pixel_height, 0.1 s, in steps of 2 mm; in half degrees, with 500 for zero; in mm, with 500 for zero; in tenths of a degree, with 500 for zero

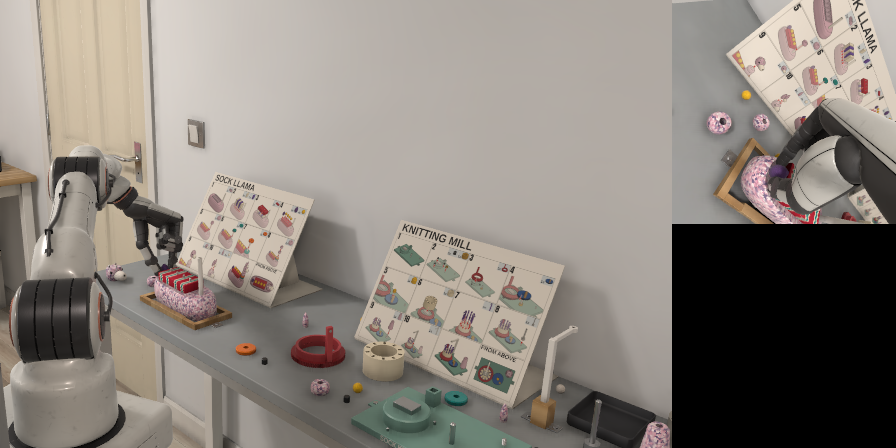R -422 643 1719, 23 94 -27, 69 4 72, 7, tips 21 45 176, 22 83 178, 10 64 89, -14 61 80, -31 60 72. Base. Camera 1552, 1 29 96, 100 -3 0

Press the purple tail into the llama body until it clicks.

R164267453500500500493t501500500i500499500m500500500r500500500l501500500 B500500500
